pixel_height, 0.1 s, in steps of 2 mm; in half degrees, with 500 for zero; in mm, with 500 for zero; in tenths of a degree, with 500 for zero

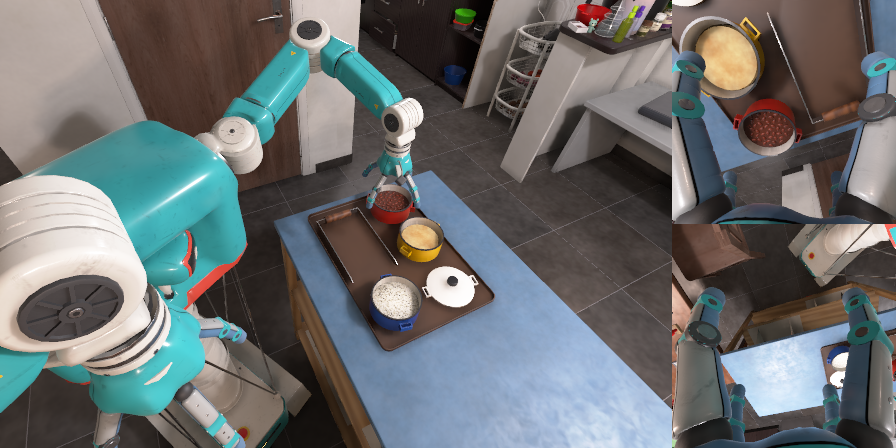R -142 369 114, 0 100 0, 59 0 81, 126, tips 0 -73 123, 72 0 123, 0 72 123, -72 0 123. L 152 645 704, 0 100 -1, -69 -1 -73, 126, tips 0 84 116, 85 0 116, 0 -85 116, -85 0 116. Base. Camera 1632, 1 74 67, 100 -2 0

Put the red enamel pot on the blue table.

L391189477500501500500t500500499i499500500m500501500r501500500 B500500500
